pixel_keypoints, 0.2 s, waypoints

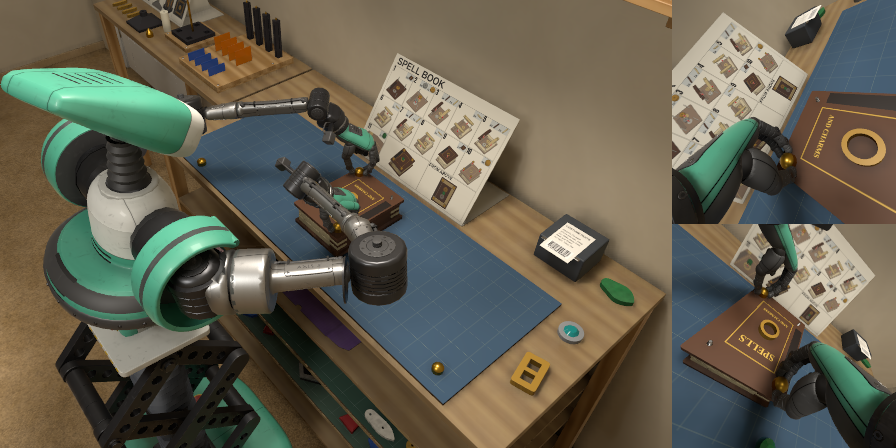R 3 2 1420, 0 74 68, 79 -42 46, 19, tips 16 31 124, 23 64 125, 7 66 125, -10 42 56, -22 41 51. L 60 -142 1570, -2 71 71, -100 3 -6, 19, tips 16 -30 124, 24 -64 125, 6 -65 125, -10 -42 57, -21 -40 52. Base. Camera 1081, 0 -72 -70

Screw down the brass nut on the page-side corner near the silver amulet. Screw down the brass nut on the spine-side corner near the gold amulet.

R501441499496501504505499495t501507498i500496499m500494498r500499500l500500500 L524362499517416502526419497t498491498i499504499m500504499r499499499l500500500 B500500500
